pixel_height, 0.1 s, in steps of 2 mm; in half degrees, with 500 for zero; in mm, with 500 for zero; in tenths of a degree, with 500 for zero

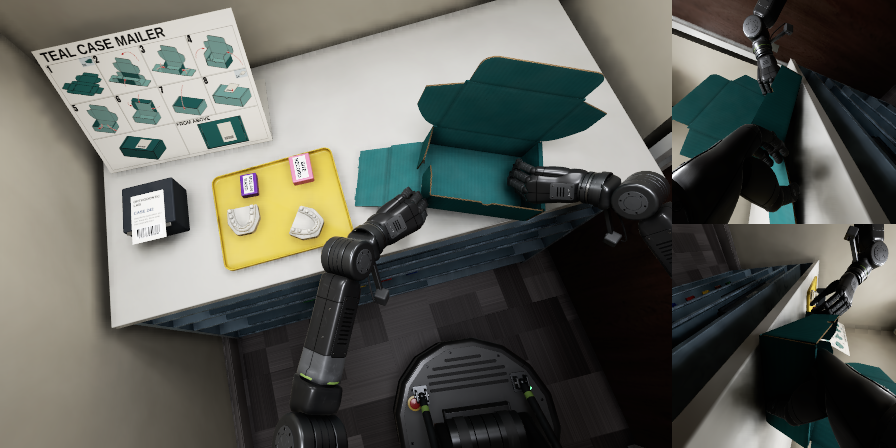R 329 816 376, -14 67 73, -98 2 -21, 14, tips 20 27 127, 20 54 124, 4 58 124, -12 55 121, -28 62 109. L 59 799 292, 2 83 56, -92 23 -31, 38, tips 15 -21 124, 21 -76 125, 5 -71 124, -12 -74 122, -27 -76 109. Base. Camera 1704, -10 94 32, 99 10 0

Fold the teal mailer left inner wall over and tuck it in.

R522179440504494503486t496524493i500500500m500500500r500500500l500500500 L401213450499500501500t500500500i500503500m500497501r500500500l500500500 B500500500
